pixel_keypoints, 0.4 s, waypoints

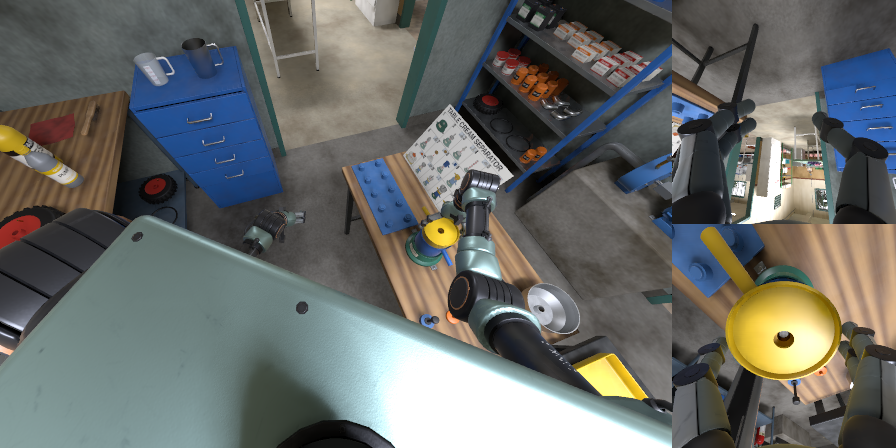R 375 19 791, -1 52 85, 97 20 -11, 124, tips 0 -71 145, 12 70 147, -12 70 146. L -176 -38 879, 7 -17 98, -99 -10 5, 63, tips 0 41 146, 12 -39 147, -12 -39 147. Base. Camera 903, 0 -45 -89

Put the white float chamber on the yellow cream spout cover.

R620478500583500500627514499t500496500i500504500m500504500 L445491500443483500467486500t500500500i500500500m500500500 B500500500
